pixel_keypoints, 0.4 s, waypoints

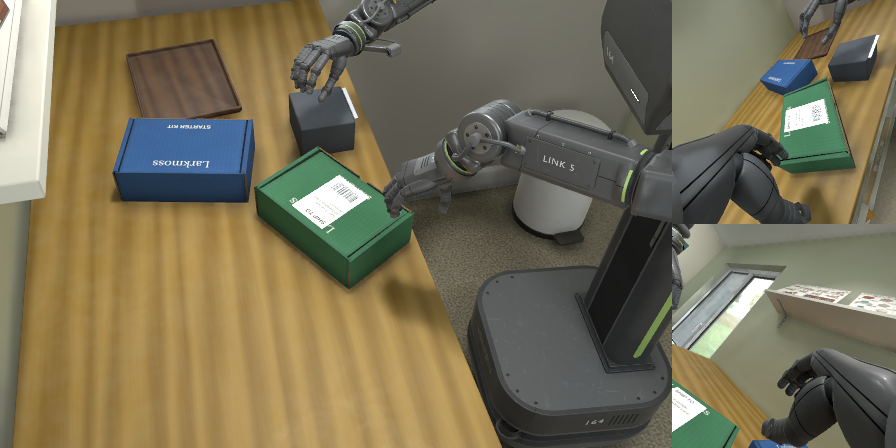R -36 -234 1248, -38 92 4, -45 -15 -88, 37, tips 12 15 105, 18 64 106, 3 64 105, -10 65 103, -24 67 92. L 130 -31 1078, 10 64 76, 96 13 -24, 54, tips 13 -7 104, 18 -73 106, 4 -73 105, -10 -73 103, -23 -74 92. Base. Camera 958, 1 -67 -74

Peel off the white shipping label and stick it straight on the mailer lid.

R519181507505289522479261492t500474498i500522499m500526500r500523499l500521493 L594396464628489463561476470t500517499i500485499m500483500r500483500l500487495
